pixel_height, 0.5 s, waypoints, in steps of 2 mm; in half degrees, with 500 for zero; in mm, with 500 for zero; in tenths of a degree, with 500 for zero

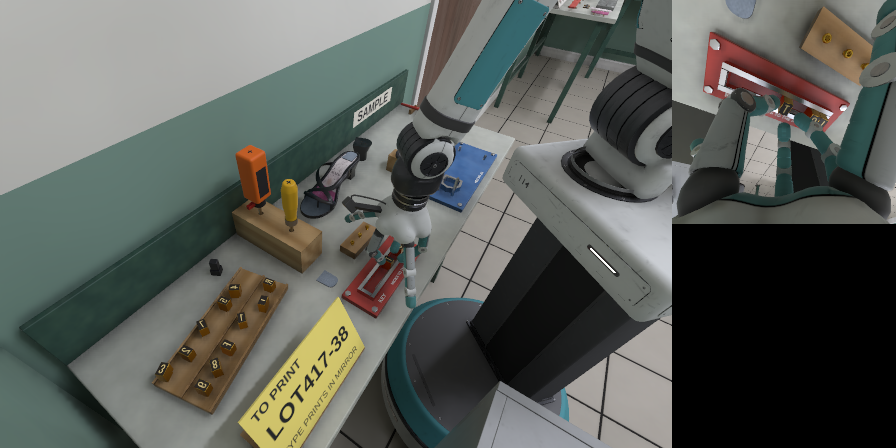R 130 524 441, -5 100 3, 88 3 47, 27, tips 0 -22 147, 112 -36 129, 12 17 147, -12 17 146, -111 -36 131. Base. Camera 1379, 2 71 71, 100 -4 0

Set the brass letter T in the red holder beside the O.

R391251431500434500499t500500500i500500500m500500500r500500500l498500498 B500500500
